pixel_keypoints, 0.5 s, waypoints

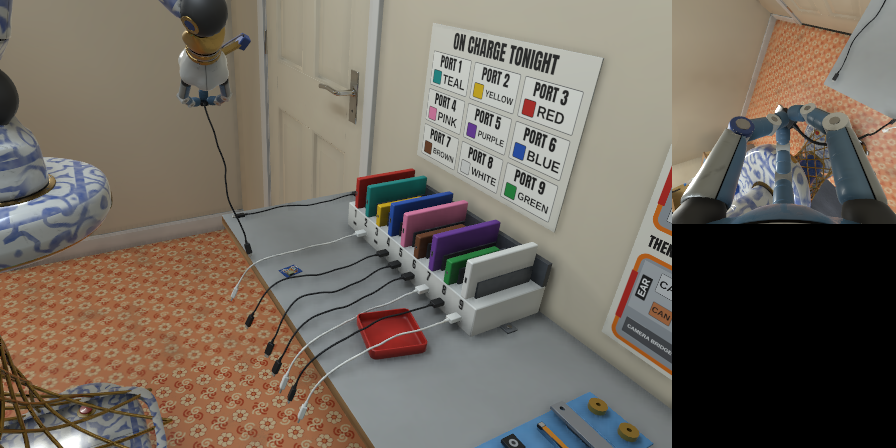R -266 -255 1005, -24 29 93, 19 95 -25, 5, tips 0 -2 144, 13 6 146, -15 7 146. Base. Camera 1367, 4 -88 -47

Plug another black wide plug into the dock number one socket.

R367310529381349529380362530t499500500i490499496m510498496 B500500500
